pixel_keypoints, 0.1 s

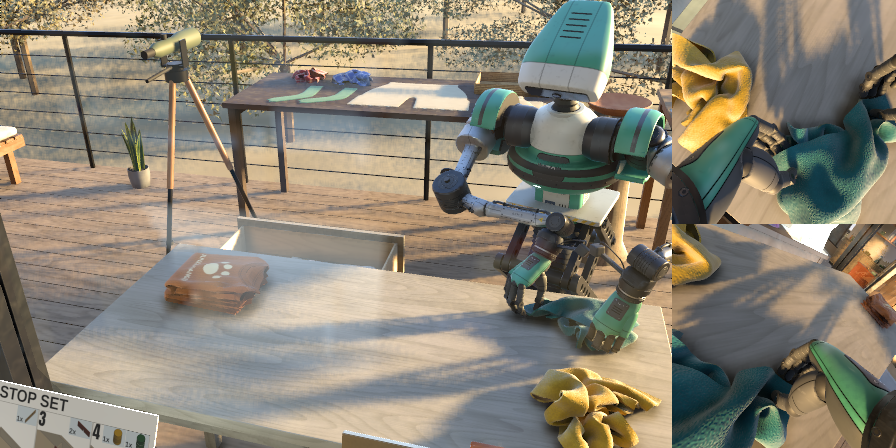R 480 211 1587, 13 92 37, -92 25 -29, 24, tips 15 27 124, 21 67 125, 4 66 125, -12 66 122, -28 69 109. L 607 243 1453, 25 50 83, 67 -71 23, 29, tips 15 -25 124, 21 -70 125, 4 -69 125, -13 -69 122, -27 -73 110. Base. Camera 1733, -4 -89 -45

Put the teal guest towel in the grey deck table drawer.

R690561500697622499685628501t500504500i500496500m500495500r500495500l500495500 L769627500769648499759668501t500496500i500504500m500505500r500505500l500503500 B500500500
